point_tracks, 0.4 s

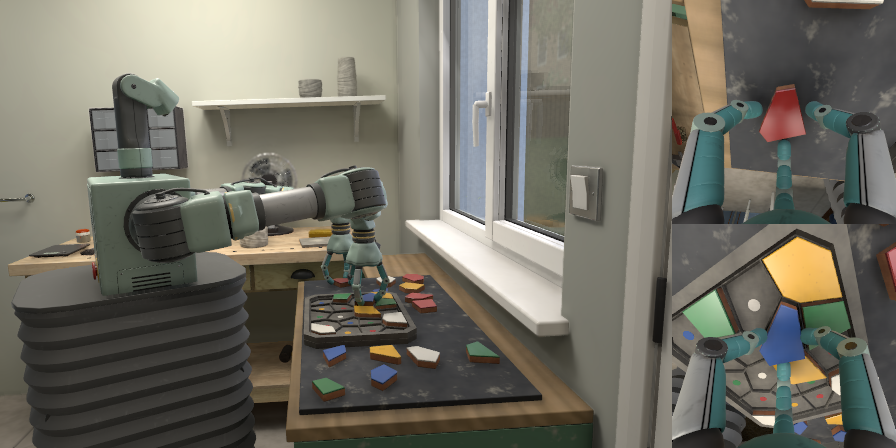R 77 192 1280, 4 99 16, 58 11 -81, 43, tips 0 -30 146, 25 15 146, -26 15 146. L 22 176 1554, 4 99 16, 69 9 -71, 57, tips 0 36 147, 31 -18 147, -32 -18 147. Base. Camera 456, -4 -99 -16
0: (363.1, 251.3, 1.261)
1: (357.0, 293.1, 1.305)
2: (372.0, 298.5, 1.254)
3: (0.000, -0.030, 0.146)
4: (0.025, 0.015, 0.146)
5: (-0.026, 0.015, 0.146)
10: (340.4, 241.2, 1.535)
11: (350.3, 280.0, 1.527)
12: (333.4, 275.9, 1.582)
13: (0.000, 0.036, 0.147)
14: (0.031, -0.018, 0.147)
15: (-0.032, -0.018, 0.147)
base: (0.000, 0.000, 0.000)

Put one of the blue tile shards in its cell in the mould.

0: (363.3, 250.8, 1.260)
1: (357.3, 292.6, 1.304)
2: (372.1, 298.0, 1.254)
3: (0.000, -0.031, 0.147)
4: (0.027, 0.015, 0.146)
5: (-0.027, 0.016, 0.146)
10: (340.4, 241.5, 1.535)
11: (349.1, 280.0, 1.530)
12: (334.5, 276.5, 1.578)
13: (0.000, 0.031, 0.147)
14: (0.026, -0.015, 0.147)
15: (-0.027, -0.016, 0.147)
